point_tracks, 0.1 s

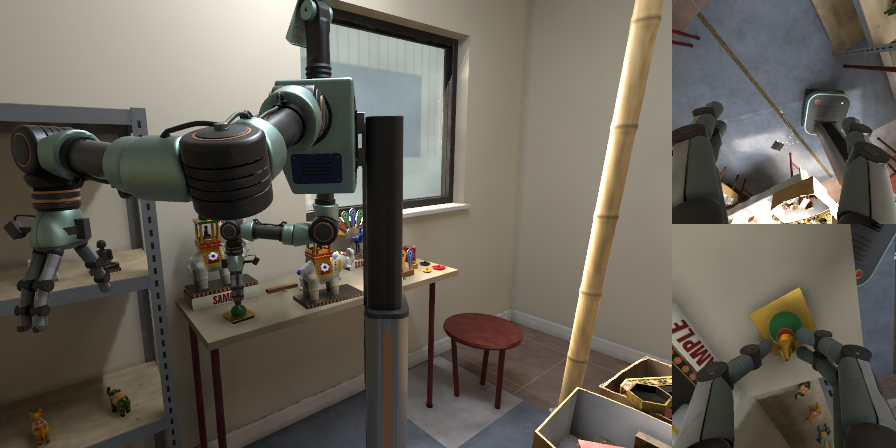R -349 249 1314, 2 98 18, 29 16 -94, 26, tips 0 -22 145, 12 21 146, -12 21 147. L -418 122 587, 1 98 18, 7 -18 98, 126, tips 0 75 145, 12 -74 147, -12 -74 147. Base. Camera 550, -2 -98 -17
0: (234.2, 260.5, 1.292)
1: (236.4, 291.0, 1.336)
2: (236.9, 295.4, 1.292)
3: (0.000, -0.022, 0.145)
4: (0.012, 0.021, 0.146)
5: (-0.012, 0.021, 0.147)
10: (60.3, 225.3, 0.566)
11: (102.9, 284.0, 0.659)
12: (31.3, 319.8, 0.516)
13: (0.000, 0.075, 0.145)
14: (0.012, -0.074, 0.147)
15: (-0.012, -0.074, 0.147)
base: (0.000, 0.000, 0.000)

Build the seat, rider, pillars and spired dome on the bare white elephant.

0: (233.9, 260.6, 1.291)
1: (232.7, 291.8, 1.328)
2: (240.1, 294.8, 1.298)
5: (-0.012, 0.022, 0.147)
